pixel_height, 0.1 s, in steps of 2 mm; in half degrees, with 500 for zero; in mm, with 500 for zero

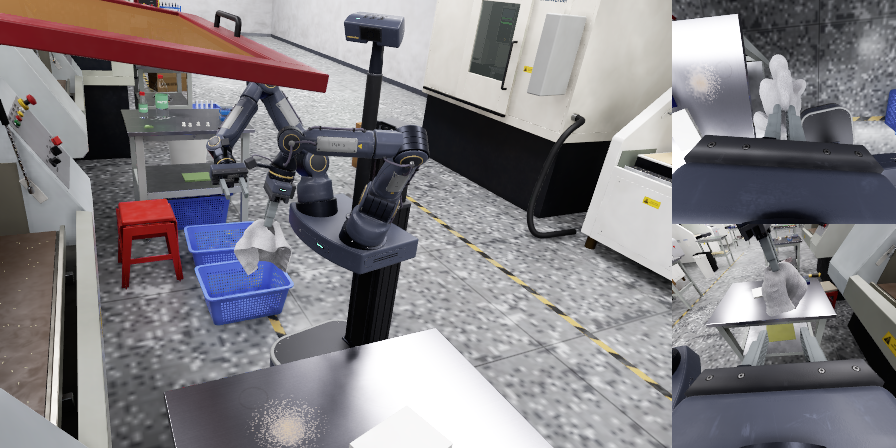R -248 595 1410, 41 34 -84, -90 0 -44, 46. L -128 575 1197, -21 97 -15, -29 9 95, 7. Camera 1686, 4 43 90, 100 -9 0

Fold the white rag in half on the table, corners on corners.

R236193545 L267220555500501500498
